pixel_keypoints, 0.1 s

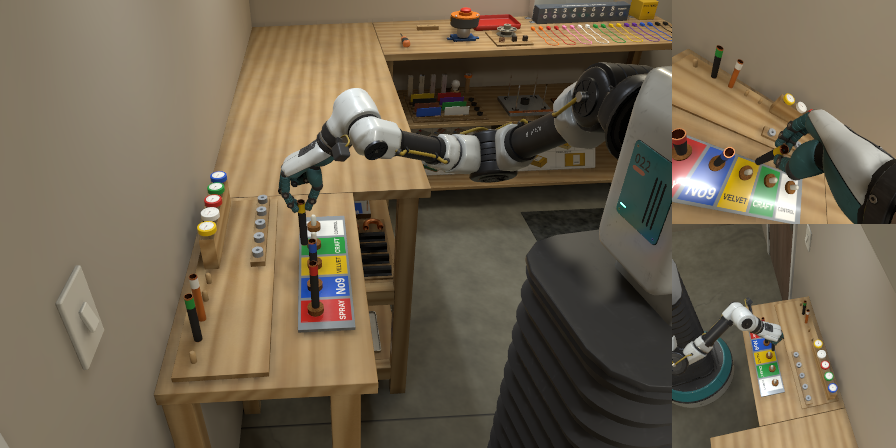R -67 -39 1128, 1 81 58, -100 -5 8, 8, tips 15 36 124, 24 60 125, 6 58 124, -10 42 57, -22 41 52. Base. Camera 784, -3 -82 -57

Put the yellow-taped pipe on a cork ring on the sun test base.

R473396509481474508471474507t501508498i499495498m500497499r500500500l500501499 B500500500
